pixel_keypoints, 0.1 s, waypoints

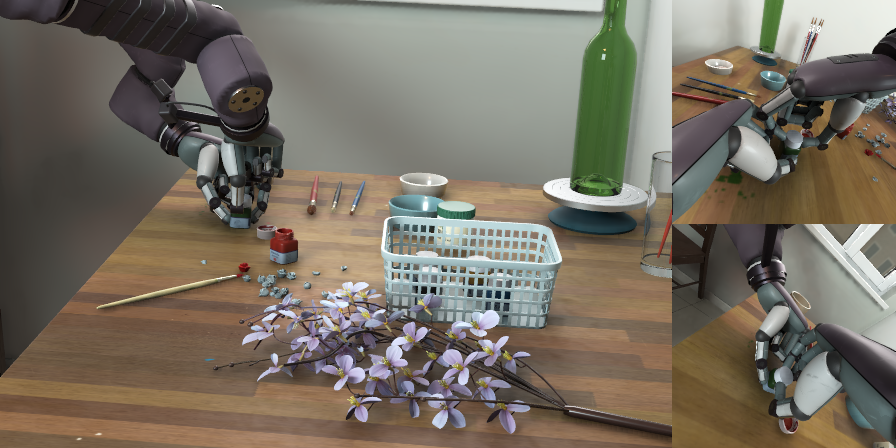R -131 -22 1547, -2 91 42, 11 -41 91, 8, tips 16 25 121, 16 61 123, 7 35 68, -9 34 60, -22 34 54. L -144 -12 1552, 17 84 -52, -97 4 -25, 4, tips 16 -35 139, 16 -70 140, 7 -38 65, -9 -36 58, -23 -36 52. Camera 473, 4 -95 -30

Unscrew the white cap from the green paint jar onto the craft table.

R407355501406481503405472498t501517494i504481490m500501497r500502498l500500500 L393383502390486501404485500t502475490i502529489m500500500r500500500l500501500
